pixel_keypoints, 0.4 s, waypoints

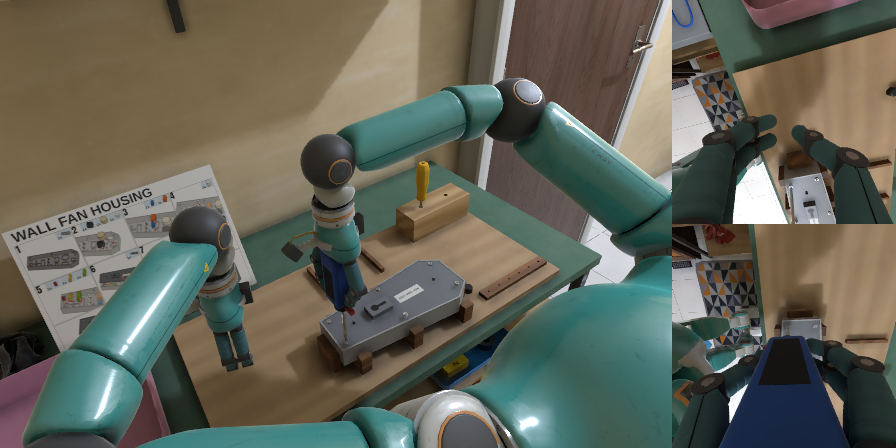R 10 109 700, 9 81 58, -53 -46 71, 36, tips 0 -23 145, 12 30 146, -12 30 146. L -154 199 687, 7 79 60, -25 -57 78, 16, tips 0 17 146, 12 -16 147, -12 -15 146. Base. Camera 736, -7 -79 -60

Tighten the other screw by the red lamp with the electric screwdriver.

R499517511513615517498593502t500530486i500483496m500480495 L385607501402670504404701498t500500500i500500500m500500500 B500500500
